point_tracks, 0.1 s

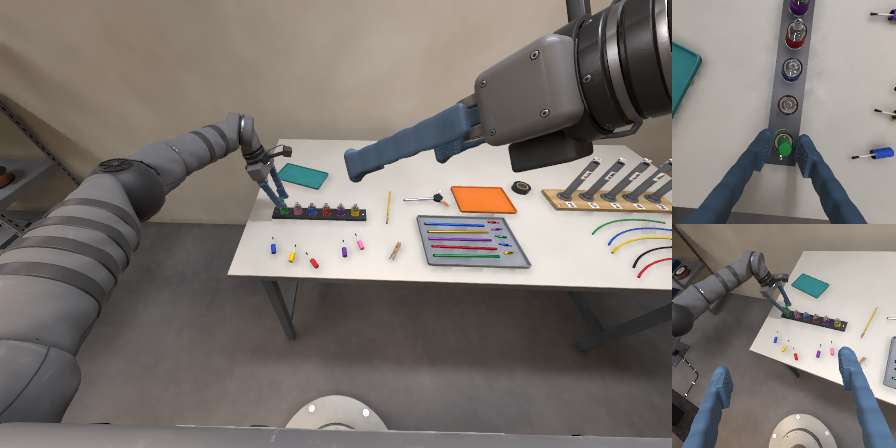R 80 -80 286, -45 4 89, 86 -26 45, 124. L -184 -83 822, 27 66 70, -8 74 -67, 26. Camera 625, 0 -67 -74
0: (517.9, 108.1, 0.179)
1: (352.7, 164.1, 0.254)
2: (443.6, 147.7, 0.318)
10: (263.3, 169.3, 0.738)
11: (278.8, 203.0, 0.806)
12: (281.9, 193.8, 0.837)

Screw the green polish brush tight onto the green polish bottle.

0: (517.4, 108.0, 0.179)
1: (352.2, 164.2, 0.254)
2: (443.3, 147.7, 0.318)
10: (262.8, 172.5, 0.727)
11: (281.7, 203.0, 0.806)
12: (278.7, 194.3, 0.835)
